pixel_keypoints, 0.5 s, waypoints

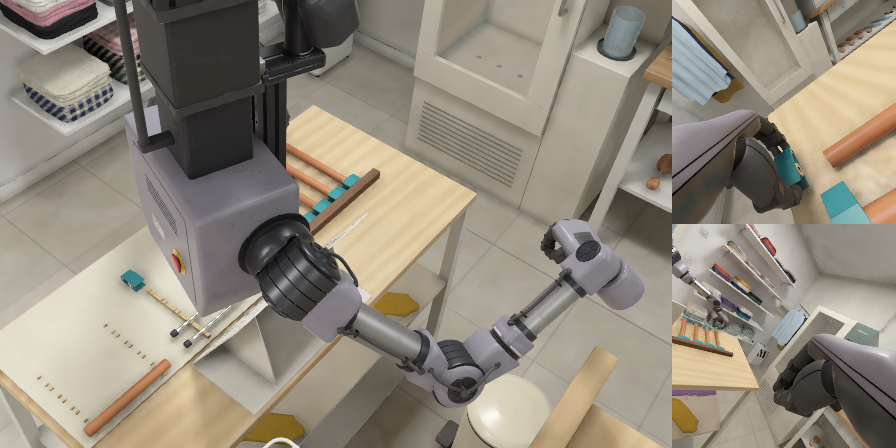R 425 49 1483, -14 23 96, -15 -97 21, 0, tips 14 40 124, 21 50 125, 5 50 124, -12 41 60, -27 39 55. L -178 -271 2163, 0 66 75, -62 59 -51, 46, tips 15 -16 124, 23 -77 125, 5 -77 125, -12 -42 58, -28 -39 52. Base. Camera 2231, 5 -68 -73

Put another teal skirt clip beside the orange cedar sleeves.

R737514500712544499709526500t502504499i500498499m500500500r500499499l500500499 L437313500433368501445354498t501494500i500503500m500503499r500502501l500501501 B500500500
